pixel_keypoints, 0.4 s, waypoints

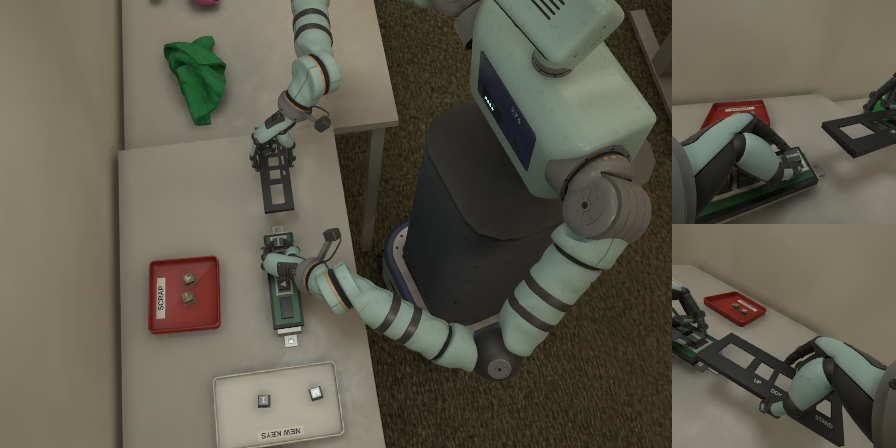R -119 -114 1319, 6 72 69, -99 13 -5, 33, tips 12 9 104, 13 71 105, 5 38 53. L -109 38 1285, -11 -40 91, 99 -14 6, 6, tips 13 -25 104, 13 -51 105, 6 -37 53. Camera 1239, 0 -41 -91

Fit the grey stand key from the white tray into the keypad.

R429332500447408499428411500t502527495i502473496m500500501 L444575502446529502436531502t501491497i502510497m500500499
